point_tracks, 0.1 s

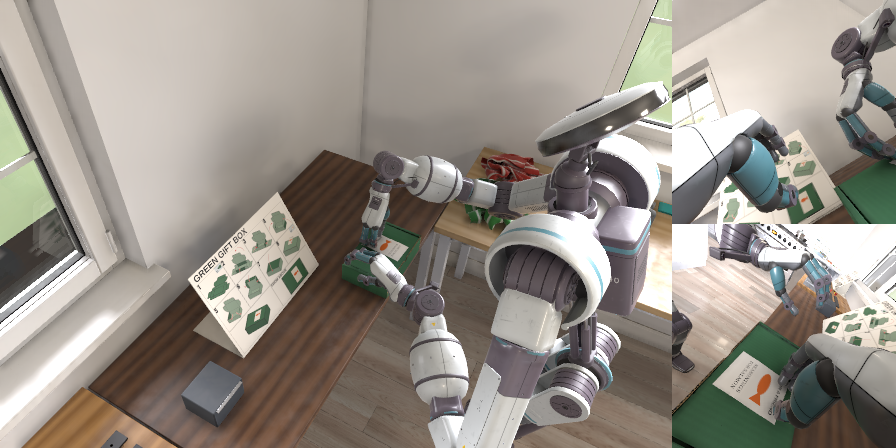R 133 44 1787, 3 67 74, -51 65 -57, 27, tips 21 35 153, 30 82 155, 6 82 155. L 65 133 1601, -69 3 73, 43 83 36, 50, tips 21 -22 153, 30 -93 155, 6 -93 154. Base. Camera 1361, 1 -72 -69
0: (375.5, 211.4, 1.699)
1: (377.9, 231.6, 1.801)
2: (371.4, 240.9, 1.774)
3: (0.021, 0.035, 0.153)
4: (0.030, 0.082, 0.155)
5: (0.006, 0.082, 0.155)
10: (387.1, 268.7, 1.513)
11: (361.6, 276.8, 1.614)
12: (351.9, 258.0, 1.588)
13: (0.021, -0.022, 0.153)
14: (0.030, -0.093, 0.155)
15: (0.006, -0.093, 0.154)
base: (0.000, 0.000, 0.000)

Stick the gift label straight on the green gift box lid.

0: (380.9, 214.6, 1.695)
1: (383.4, 234.2, 1.797)
2: (376.7, 244.0, 1.770)
4: (0.030, 0.085, 0.155)
5: (0.006, 0.082, 0.154)
10: (387.1, 268.7, 1.514)
11: (361.6, 276.9, 1.614)
12: (351.9, 258.0, 1.588)
13: (0.021, -0.023, 0.153)
14: (0.030, -0.094, 0.155)
